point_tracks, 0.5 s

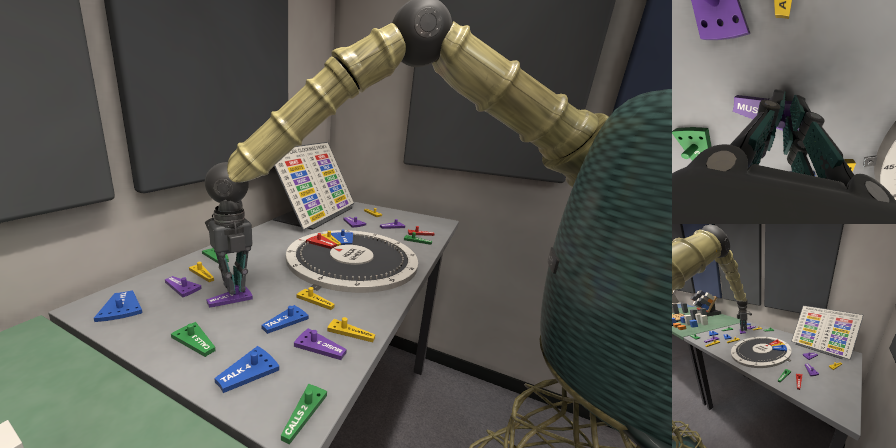R -236 133 764, -4 94 33, 83 -15 53, 10. Camera 417, 5 -94 -33
0: (229.7, 232.2, 0.725)
1: (226.5, 282.3, 0.756)
2: (239.6, 279.1, 0.772)

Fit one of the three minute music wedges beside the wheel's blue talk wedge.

0: (240.5, 205.6, 0.728)
1: (239.0, 256.1, 0.762)
2: (247.3, 254.2, 0.773)
